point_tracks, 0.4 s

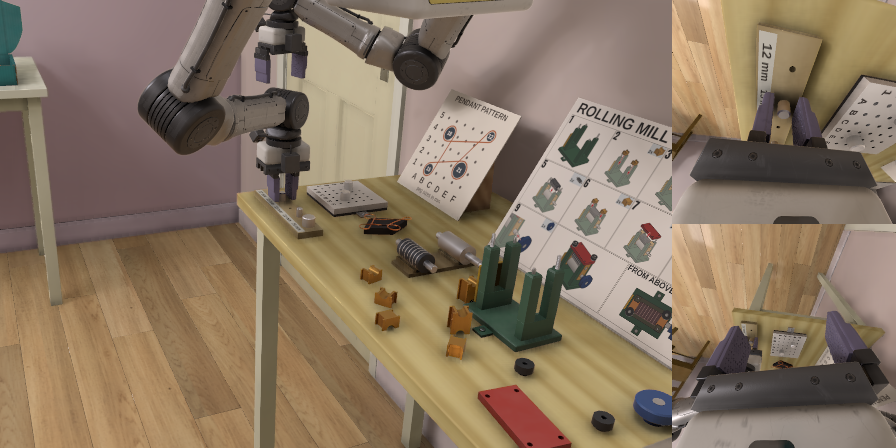R -122 -334 1582, -6 92 39, 69 -25 68, 94. L -109 -64 1434, -6 92 39, 90 -12 42, 26. Base. Camera 1342, 6 -92 -39
0: (281.6, 17.7, 1.535)
1: (260.5, 75.9, 1.543)
2: (298.7, 70.6, 1.620)
10: (282.9, 134.0, 1.387)
11: (291.7, 190.3, 1.444)
12: (270.7, 192.7, 1.424)
base: (0.000, 0.000, 0.000)

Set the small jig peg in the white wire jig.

0: (281.6, 17.7, 1.535)
1: (260.5, 75.9, 1.543)
2: (298.8, 70.6, 1.620)
10: (283.0, 133.9, 1.387)
11: (286.2, 190.8, 1.438)
12: (276.5, 191.9, 1.429)
